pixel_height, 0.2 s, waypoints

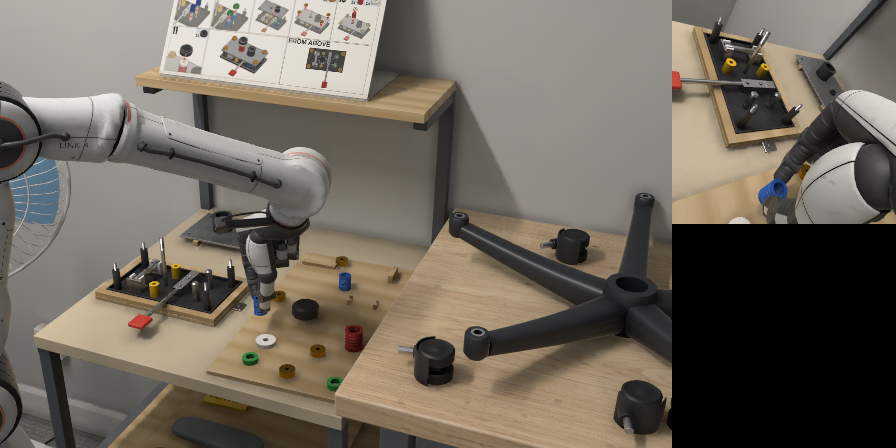R -121 708 1176, -1 100 0, -38 0 93, 5, tips 21 50 176, 22 87 178, 9 64 89, -14 60 80, -31 60 72. Base. Camera 785, 0 44 90, 100 -1 0

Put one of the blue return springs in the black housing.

R242280082503499501495t501511497i501489497m500500500r499500501l501500500 B500500500
